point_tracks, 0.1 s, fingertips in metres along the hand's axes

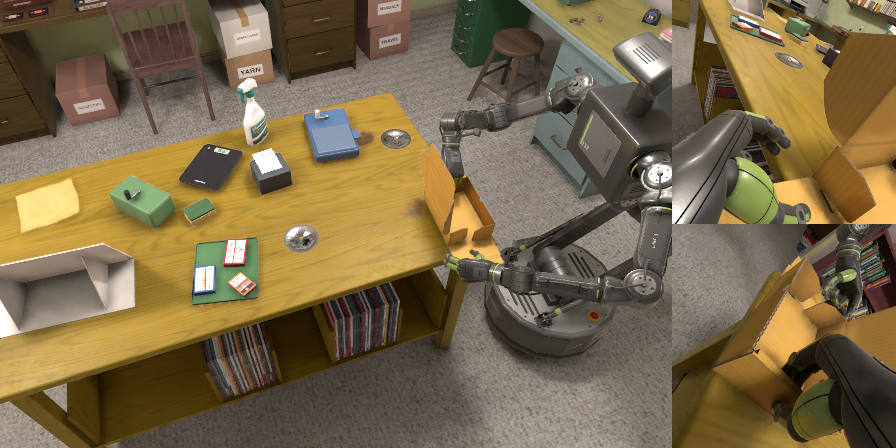R 389 -135 1832, -22 68 70, 25 73 -64, 5, tips 13 38 122, 23 57 124, 5 57 123, -10 43 56, -22 42 51. L 391 96 1638, -15 -32 94, 98 -15 10, 62, tips 15 -8 124, 24 -85 125, 6 -86 125, -10 -40 66, -22 -39 59. Base. Camera 2125, -3 -65 -76
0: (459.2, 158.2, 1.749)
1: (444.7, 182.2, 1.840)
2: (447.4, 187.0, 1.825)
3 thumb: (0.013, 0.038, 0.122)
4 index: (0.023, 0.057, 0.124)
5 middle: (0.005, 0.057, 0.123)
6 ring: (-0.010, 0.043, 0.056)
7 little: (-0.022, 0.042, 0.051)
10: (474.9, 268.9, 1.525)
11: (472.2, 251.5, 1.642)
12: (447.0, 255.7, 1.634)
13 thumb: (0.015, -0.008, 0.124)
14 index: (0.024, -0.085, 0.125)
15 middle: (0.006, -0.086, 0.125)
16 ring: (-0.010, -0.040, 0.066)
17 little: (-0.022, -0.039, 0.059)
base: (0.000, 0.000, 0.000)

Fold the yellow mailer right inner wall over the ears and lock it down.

0: (458.5, 160.3, 1.756)
1: (444.8, 184.4, 1.847)
2: (446.9, 188.3, 1.834)
3 thumb: (0.014, 0.039, 0.122)
6 ring: (-0.010, 0.043, 0.057)
7 little: (-0.021, 0.042, 0.051)
10: (474.8, 268.9, 1.526)
11: (472.2, 251.5, 1.642)
12: (446.8, 255.8, 1.634)
13 thumb: (0.015, -0.007, 0.124)
15 middle: (0.006, -0.085, 0.125)
17 little: (-0.021, -0.039, 0.059)
